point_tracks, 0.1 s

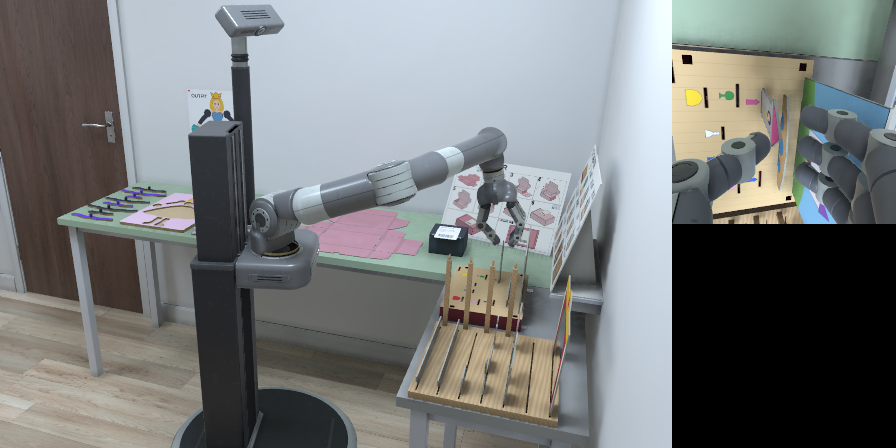R 494 38 1846, 23 94 27, 92 -12 -36, 24, tips 0 -25 175, 30 23 178, 0 23 178, -30 23 178. Base. Camera 858, 0 -94 -35
0: (496.5, 197.2, 1.813)
1: (495.4, 236.6, 1.854)
2: (510.7, 234.9, 1.838)
3: (0.000, -0.025, 0.175)
4: (0.030, 0.023, 0.178)
5: (0.000, 0.023, 0.178)
6: (-0.030, 0.023, 0.178)
base: (0.000, 0.000, 0.000)

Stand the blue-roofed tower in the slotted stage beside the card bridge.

0: (497.4, 196.2, 1.778)
1: (496.1, 236.5, 1.819)
2: (511.9, 234.7, 1.803)
